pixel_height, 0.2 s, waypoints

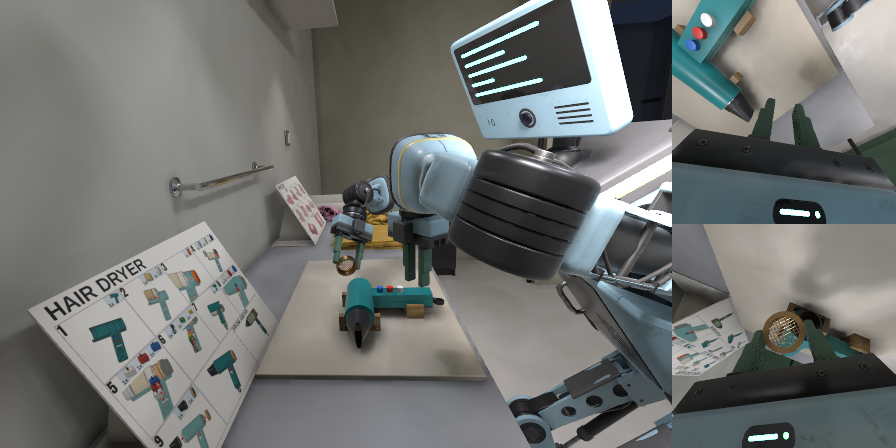R 13 314 861, -21 78 -59, 85 45 28, 54. L 141 256 601, 0 100 -1, 52 -1 -85, 26. Base. Camera 424, -1 23 97, 100 5 0

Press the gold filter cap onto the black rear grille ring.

R352260115488521471490 L415273151501527500500 B500500500
